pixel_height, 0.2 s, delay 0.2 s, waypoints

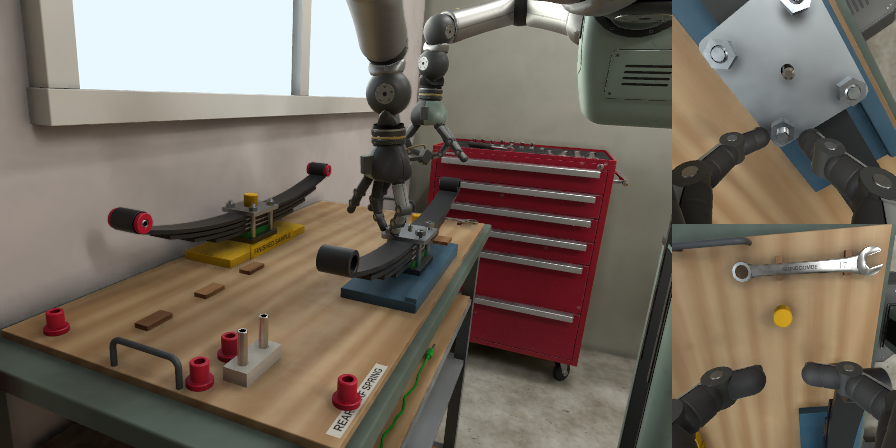R 240 155 1281, 1 100 0, 91 0 -41, 23, tips 0 -21 128, 23 98 133, 0 20 131, -23 102 129. L 107 229 866, 8 100 3, 45 0 -89, 21, tips 0 20 146, 23 -100 132, 0 -18 146, -23 -102 130. Base. Camera 343, 1 26 97, 100 -5 0

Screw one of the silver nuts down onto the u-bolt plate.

R424157189500500499500t500499500i500504496m500500500r500500500 L388225112498468498484t500496499i500499499m500505499r500502502 B500500500
